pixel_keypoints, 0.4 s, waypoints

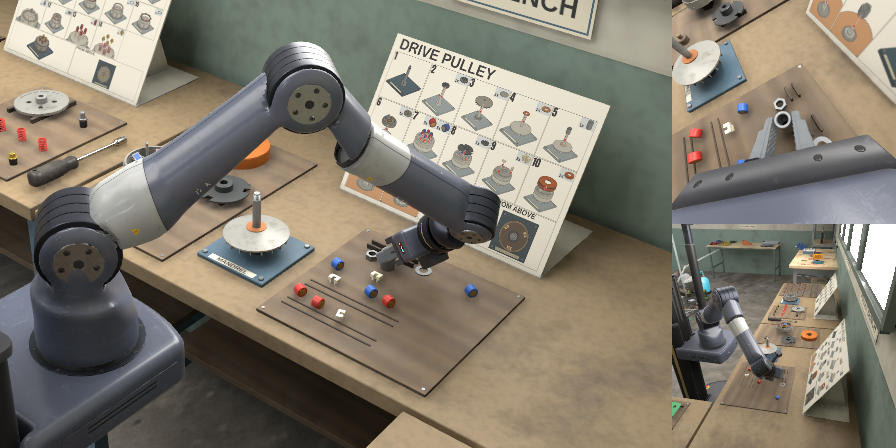R 91 48 1715, -49 27 83, 77 -31 56, 24. Base. Camera 1000, 5 -84 -54

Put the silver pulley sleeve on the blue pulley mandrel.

R596511500541549498566533501 B500500500
